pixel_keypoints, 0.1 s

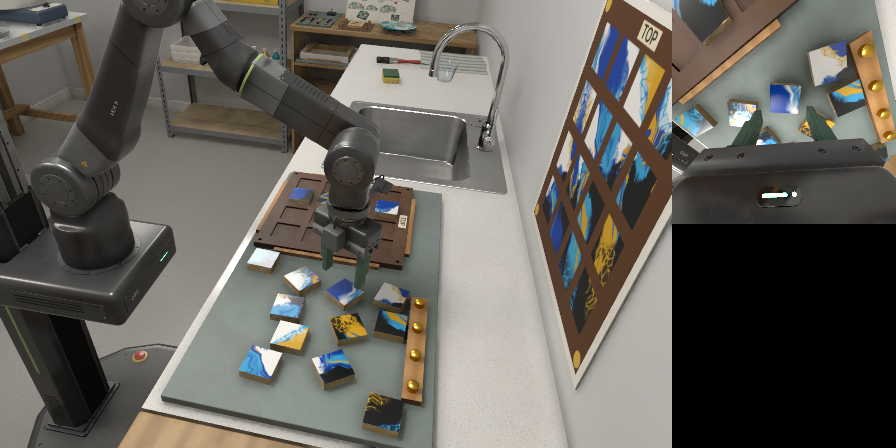R 13 85 847, -5 81 59, 77 40 -49, 63. Base. Camera 642, 5 -81 -58

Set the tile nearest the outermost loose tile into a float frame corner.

R509519439489584450521625436 B500500500
